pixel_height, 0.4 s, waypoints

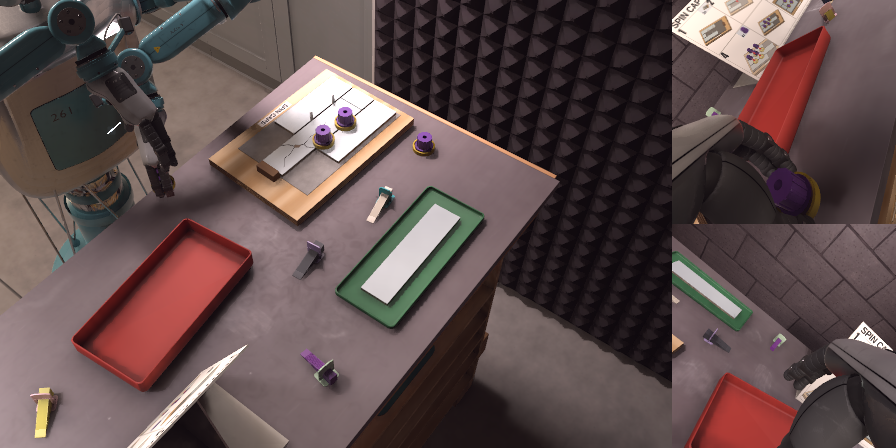R -340 880 866, 0 100 0, 69 0 -73, 96, tips 15 -12 123, 21 106 124, 4 106 125. L -371 1070 951, 2 100 -1, -33 1 94, 39, tips 15 -19 124, 24 -73 125, 6 -74 125. Base. Camera 1130, -3 79 62, 100 3 0

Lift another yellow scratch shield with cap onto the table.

R148142250 L166196014499519501485t501487498i499507499m500507498
